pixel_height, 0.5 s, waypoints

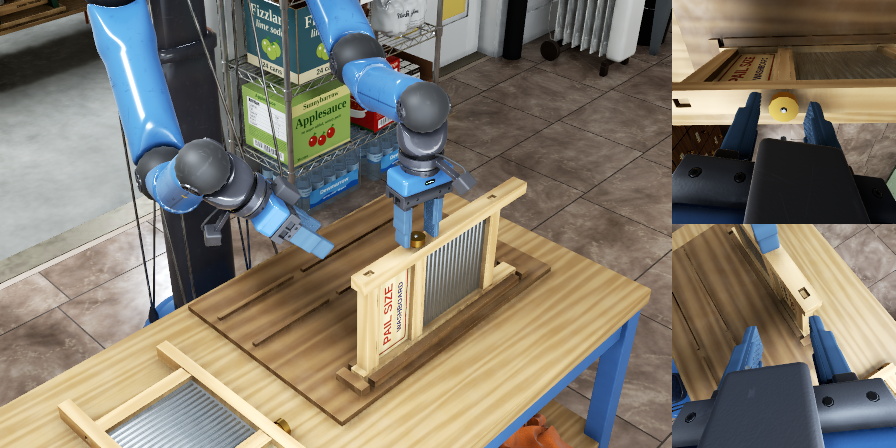R -38 760 1084, 67 70 24, 34 0 -94, 50. L 122 804 1157, 0 100 0, 84 0 54, 46. Base. Camera 1055, -1 56 83, 100 1 0

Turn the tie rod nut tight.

R315236295 L429217289483500484500 B500500500
